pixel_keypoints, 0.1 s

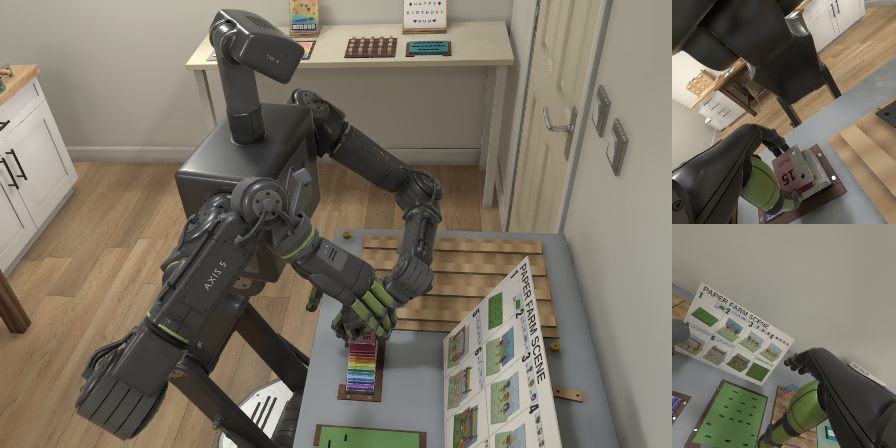R 20 128 875, 7 78 63, 95 13 -27, 96, tips 15 -12 123, 21 106 124, 4 106 125, -13 107 122, -28 104 102. L 56 236 1293, 6 77 64, 99 3 -13, 55, tips 15 -11 125, 24 -81 126, 6 -81 125, -10 -41 60, -21 -40 54. Base. Camera 1069, -7 -78 -63

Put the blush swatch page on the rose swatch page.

R508537500476619500551640500 L524603505539660506512658505t500495500i500501500m500503500r500500500l500500500 B500500500
